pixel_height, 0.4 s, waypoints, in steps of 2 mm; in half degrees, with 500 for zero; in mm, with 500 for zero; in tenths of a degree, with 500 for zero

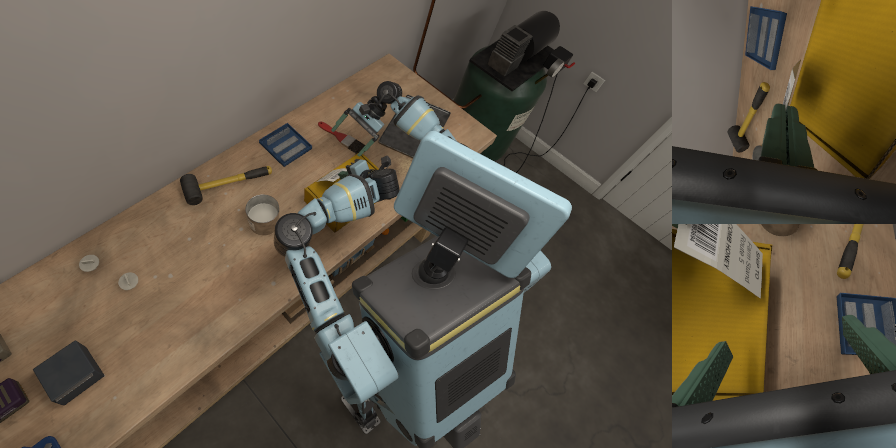R 127 1174 1007, -58 73 -36, -76 -32 57, 110. L 109 1161 852, -52 63 57, 42 77 -47, 0. Base. Camera 2234, 6 86 50, 100 -7 0

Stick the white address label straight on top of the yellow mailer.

R347140531 L355166537500501500501 B500500500
